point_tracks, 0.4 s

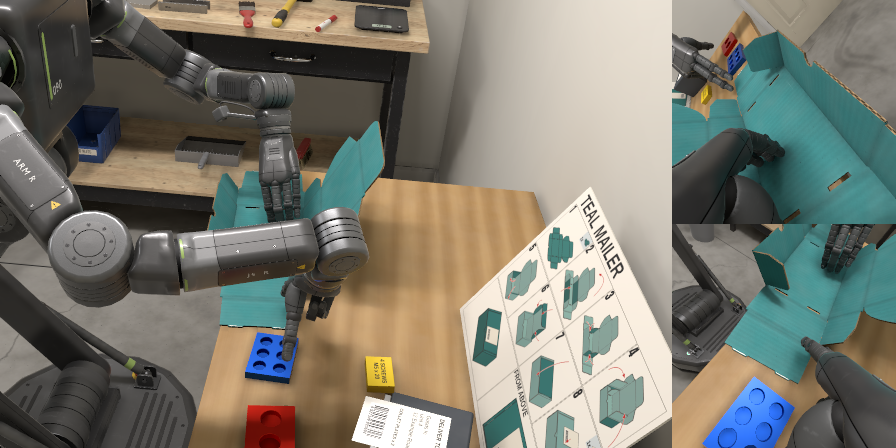R -73 167 1077, -28 92 27, -6 -30 95, 96, tips 17 -31 114, 27 146 94, 4 154 102, -10 37 59, -21 38 54. L -115 -37 1400, 11 76 64, -2 -64 77, 96, tips 15 12 123, 21 -102 125, 4 -107 125, -12 -107 122, -28 -103 103. Base. Camera 1637, 8 -82 -56
0: (308.4, 261.8, 1.044)
1: (286.7, 351.6, 1.022)
2: (286.9, 317.3, 1.132)
3: (0.017, -0.031, 0.114)
4: (0.027, 0.146, 0.094)
5: (0.004, 0.154, 0.102)
6: (-0.010, 0.037, 0.059)
7: (-0.021, 0.038, 0.054)
10: (266.1, 154.3, 1.323)
11: (277.9, 186.7, 1.444)
12: (275.3, 223.4, 1.355)
13: (0.015, 0.012, 0.123)
14: (0.021, -0.102, 0.125)
15: (0.004, -0.107, 0.125)
16: (-0.012, -0.107, 0.122)
17: (-0.028, -0.103, 0.103)
base: (0.000, 0.000, 0.000)

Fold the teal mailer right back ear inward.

0: (355.3, 261.4, 1.057)
1: (335.6, 350.2, 1.033)
2: (330.9, 316.9, 1.144)
3: (0.017, -0.032, 0.115)
4: (0.027, 0.144, 0.096)
10: (265.2, 161.2, 1.330)
11: (276.7, 191.0, 1.451)
12: (273.8, 227.0, 1.373)
14: (0.025, -0.091, 0.127)
15: (0.004, -0.106, 0.125)
17: (-0.027, -0.104, 0.102)
